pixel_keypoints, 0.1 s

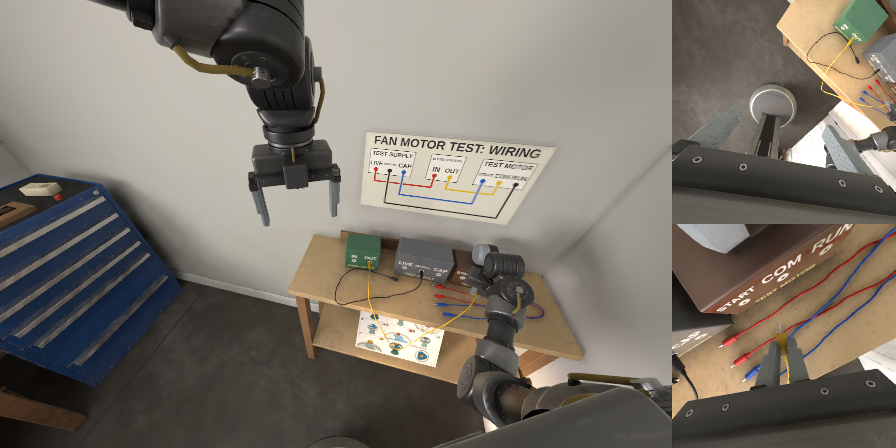R 487 239 778, 14 59 79, 84 35 -41, 11. L -64 -19 401, 0 76 65, 98 -14 17, 110. Camera 771, 0 -76 -65

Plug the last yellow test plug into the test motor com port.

R663581520643599516649602525 L455384500
